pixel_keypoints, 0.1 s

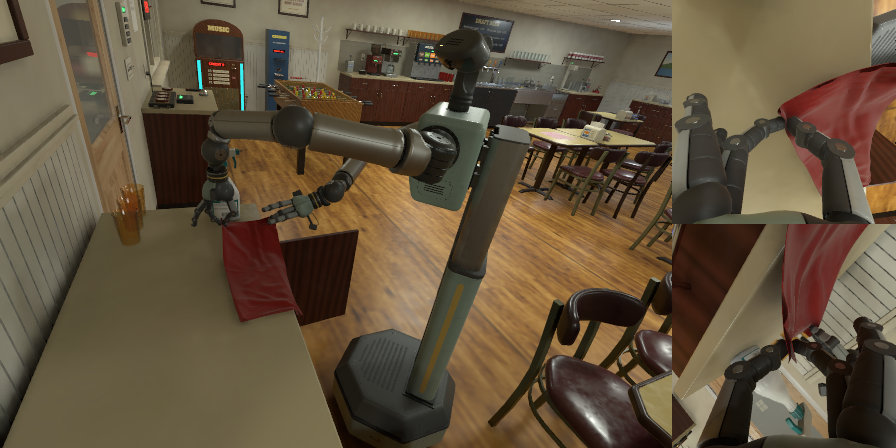R -218 -13 1160, -90 43 -10, 2 -17 -99, 0, tips 0 -2 144, 23 83 143, 0 15 146, -23 83 143. L -368 -8 1085, -10 86 50, 99 10 2, 0, tips 0 11 143, 23 -89 140, 0 -5 144, -23 -77 145. Camera 1562, 11 -86 -49

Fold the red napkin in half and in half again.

R467467499436489495435488495t500522486i500498501m500463479r500498501 L382439495389491494380489496t500477487i500500500m500533476r500500500
